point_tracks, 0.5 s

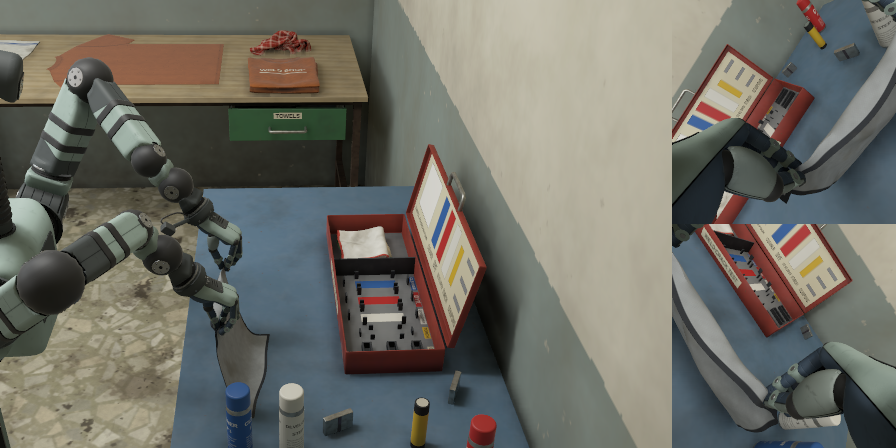R -217 187 1490, -4 85 52, 97 -9 23, 0, tips 13 32 105, 17 40 105, 3 43 106, -11 38 102. L -230 86 1656, -2 86 51, -99 -7 7, 0, tips 13 -30 105, 18 -42 105, 3 -40 105, -11 -39 103. Base. Camera 1132, 3 -86 -52
0: (217.6, 270.1, 1.428)
1: (214.6, 322.9, 1.488)
2: (225.3, 321.6, 1.493)
3: (0.013, 0.032, 0.105)
4: (0.017, 0.040, 0.105)
5: (0.003, 0.043, 0.106)
6: (-0.011, 0.038, 0.102)
10: (222.3, 214.7, 1.595)
11: (220.6, 263.8, 1.657)
12: (230.0, 264.5, 1.655)
13: (0.013, -0.030, 0.105)
14: (0.018, -0.042, 0.105)
15: (0.003, -0.040, 0.105)
16: (-0.011, -0.039, 0.103)
base: (0.000, 0.000, 0.000)

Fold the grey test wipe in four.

0: (218.1, 250.8, 1.406)
1: (215.0, 305.2, 1.467)
2: (225.8, 303.9, 1.471)
3: (0.016, 0.061, 0.092)
4: (0.016, 0.025, 0.098)
5: (0.004, 0.034, 0.101)
10: (222.7, 196.5, 1.573)
11: (220.9, 246.9, 1.635)
12: (230.5, 247.6, 1.634)
13: (0.016, -0.055, 0.094)
14: (0.016, -0.027, 0.098)
15: (0.004, -0.034, 0.101)
16: (-0.010, -0.038, 0.102)
